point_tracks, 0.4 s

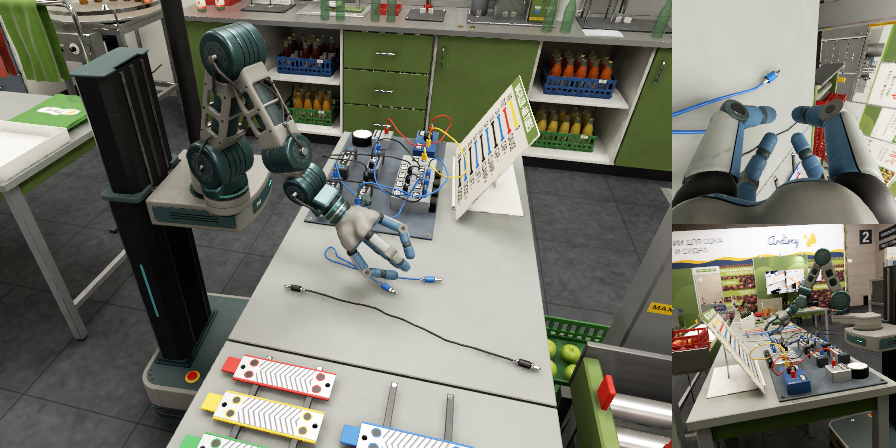R 135 83 998, 76 64 9, 11 1 -99, 35, tips 0 -27 157, 27 0 157, 0 27 157, -27 0 157. Base. Camera 1584, -1 -81 -59
0: (355.5, 226.1, 0.988)
1: (395.2, 260.9, 1.026)
2: (401.5, 263.3, 0.971)
3: (0.000, -0.027, 0.157)
4: (0.027, 0.000, 0.157)
5: (0.000, 0.027, 0.157)
6: (-0.027, 0.000, 0.157)
base: (0.000, 0.000, 0.000)

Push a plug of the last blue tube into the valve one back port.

0: (353.1, 225.5, 1.019)
1: (389.1, 266.6, 1.038)
2: (389.0, 269.3, 0.983)
3: (0.000, -0.027, 0.158)
4: (0.028, 0.000, 0.157)
5: (0.000, 0.028, 0.158)
